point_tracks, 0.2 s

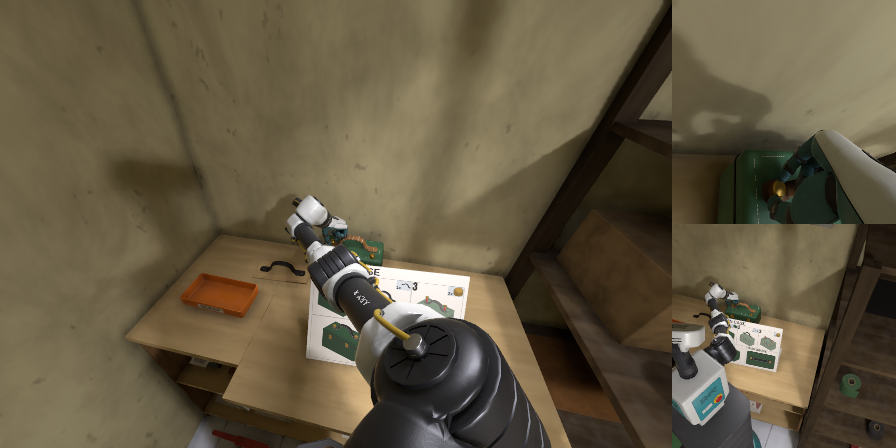R -11 61 955, 0 80 60, 72 -42 56, 8, tips 15 30 124, 16 62 124, 7 43 73, -10 40 66, -21 39 59. Base. Head -54 37. Camera 1568, 0 -80 -60
0: (331.7, 213.2, 0.884)
1: (329.4, 240.8, 0.948)
2: (334.7, 237.5, 0.963)
3: (0.015, 0.030, 0.124)
4: (0.016, 0.062, 0.124)
5: (0.007, 0.043, 0.073)
6: (-0.010, 0.040, 0.066)
7: (-0.021, 0.039, 0.059)
base: (0.000, 0.000, 0.000)
head: (-0.951, 0.641)

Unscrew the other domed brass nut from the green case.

0: (332.0, 213.2, 0.882)
1: (329.7, 240.6, 0.948)
2: (334.5, 237.6, 0.962)
4: (0.016, 0.062, 0.125)
5: (0.007, 0.043, 0.075)
6: (-0.010, 0.039, 0.066)
